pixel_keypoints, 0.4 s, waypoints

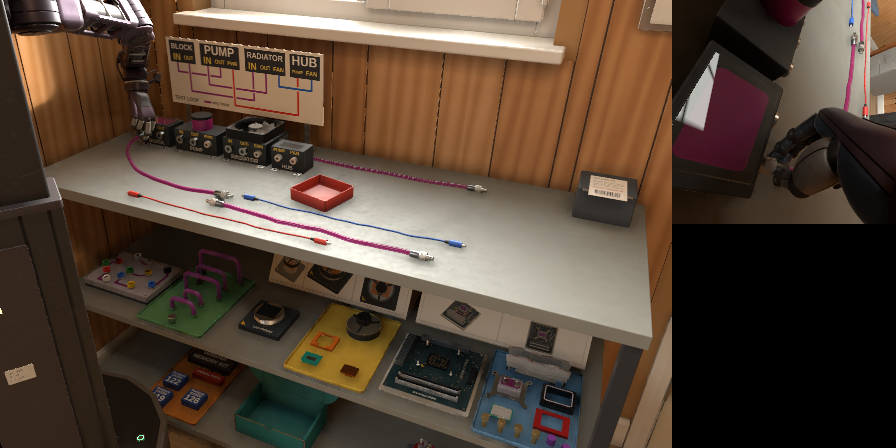R -545 -251 1606, -37 78 51, 63 61 -48, 6, tips 6 31 103, 21 46 106, 6 52 107, -9 36 47, -18 35 43. Base. Camera 592, 2 -88 -48

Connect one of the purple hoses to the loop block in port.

R314309498304364497307368500t513539476i494477488m497474485r500500500l501499501 B500500500
